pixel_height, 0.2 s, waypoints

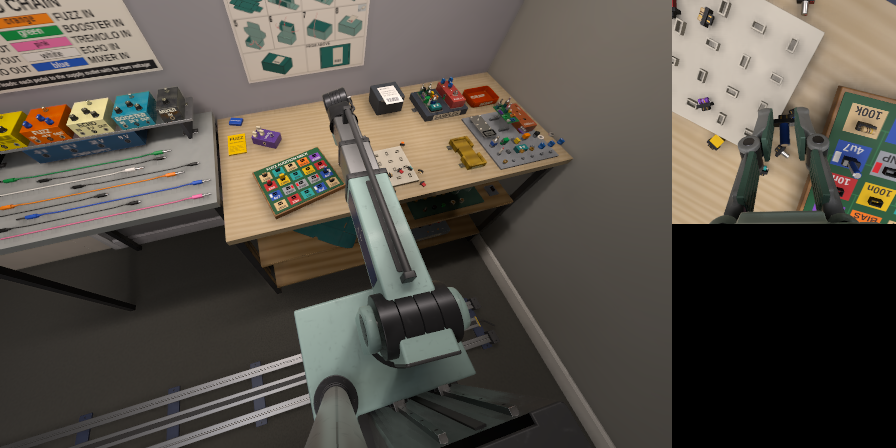R 62 702 667, 27 95 -13, -70 10 -71, 20. Base. Camera 790, 0 87 49, 100 0 0

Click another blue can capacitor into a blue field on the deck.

R334165088514505514480
